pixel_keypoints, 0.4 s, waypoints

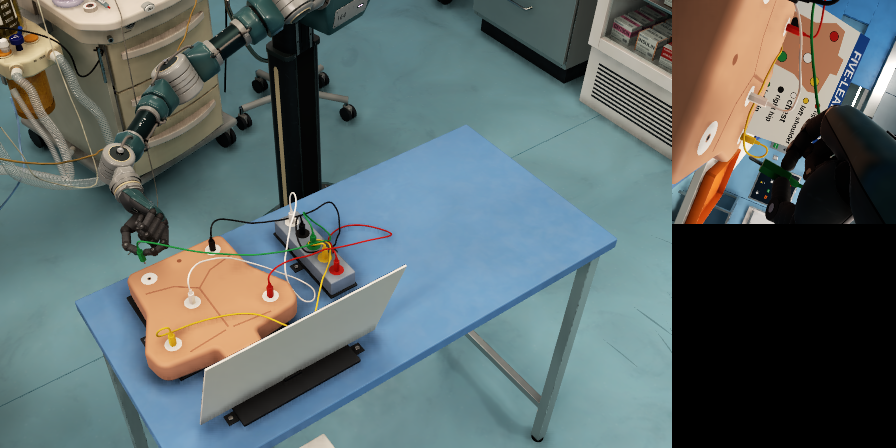R -397 65 1675, -17 88 -44, 98 12 -15, 2, tips 18 35 107, 19 57 107, 7 46 61, -10 44 55, -22 43 50. Base. Camera 1340, -1 -72 -69

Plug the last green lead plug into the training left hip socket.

R321468499302545499309546499t501509496i501491495m500500501r500500500l500500500 B500500500
